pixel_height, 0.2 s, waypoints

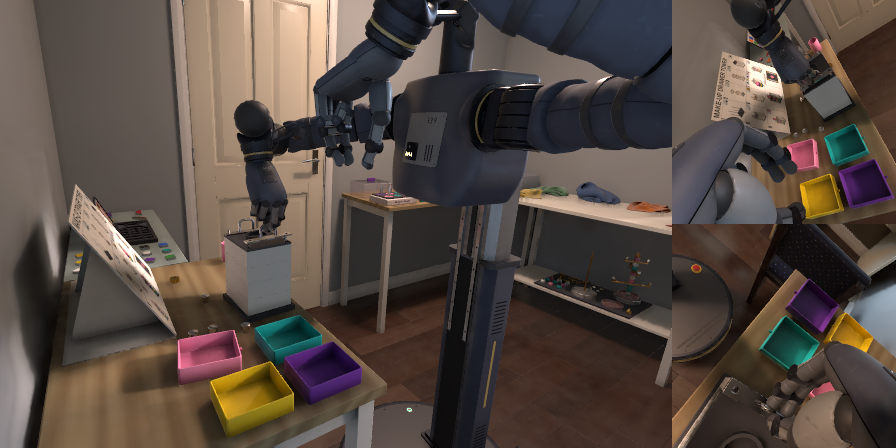R -141 215 785, -21 91 36, 54 42 -73, 1, tips 15 38 124, 23 54 125, 6 54 125, -10 43 56, -22 42 51. L 27 40 487, 0 100 0, 71 0 -71, 26, tips 15 -26 124, 24 -67 125, 6 -67 125, -10 -40 66, -21 -39 60. Base. Camera 437, 1 26 97, 100 -3 0

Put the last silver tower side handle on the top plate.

R267223221507500493499t502517494i498491496m500492496r500500500l500500500 L355155398500500501500t500500500i500500500m500499500r500500500l500500500 B500500500
